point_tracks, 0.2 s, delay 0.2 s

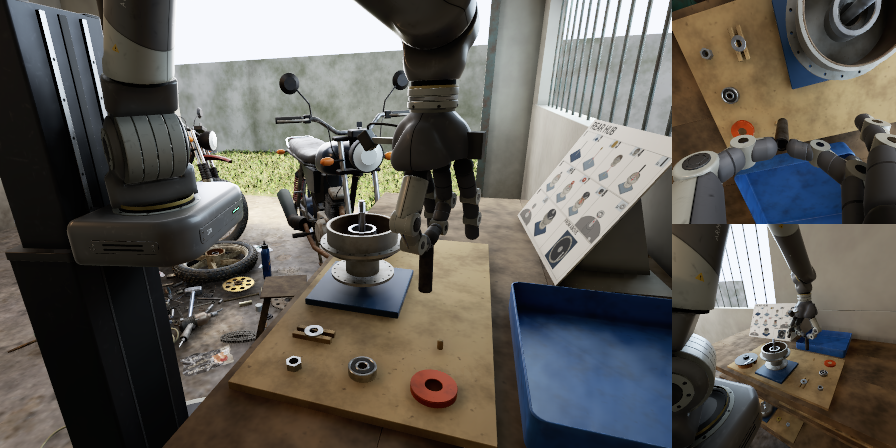R 124 27 531, 4 95 32, 59 -28 75, 10, tips 0 -20 158, 30 96 176, 0 13 160, -30 96 176. Camera 361, -3 -94 -33
0: (429.5, 154.7, 0.492)
1: (421.3, 246.7, 0.520)
2: (430.5, 239.7, 0.542)
3: (0.000, -0.020, 0.158)
4: (0.030, 0.096, 0.176)
5: (0.000, 0.013, 0.160)
6: (-0.030, 0.096, 0.176)

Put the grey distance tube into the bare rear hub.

0: (392.9, 100.6, 0.538)
1: (387.5, 186.9, 0.570)
2: (394.1, 184.1, 0.586)
3: (0.000, -0.013, 0.154)
4: (0.030, 0.095, 0.176)
5: (0.000, 0.003, 0.155)
6: (-0.030, 0.095, 0.176)
